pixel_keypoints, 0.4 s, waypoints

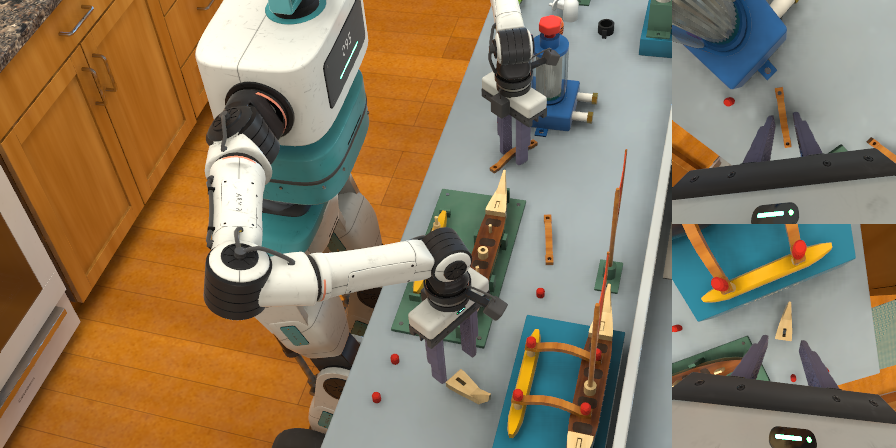R 190 220 1573, 14 68 72, -73 56 -39, 58. L 353 -143 1944, 13 68 72, 59 53 -61, 34. Base. Camera 1368, -14 -68 -72

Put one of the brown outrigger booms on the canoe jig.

R612634500 L675322500679395505672387495
